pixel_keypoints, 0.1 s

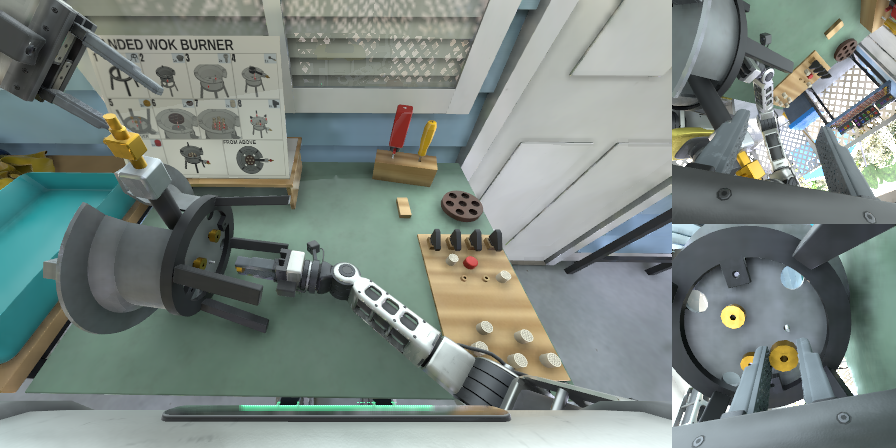R -188 86 459, -99 -16 -6, -14 60 79, 25. L -263 -152 295, 73 49 48, 62 -78 -14, 63. Base. Head 0 52. Camera 496, 0 -62 -79

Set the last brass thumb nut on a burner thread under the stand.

R457574506398558528400564486 L163260645285315551266391584 B500500500 E501499
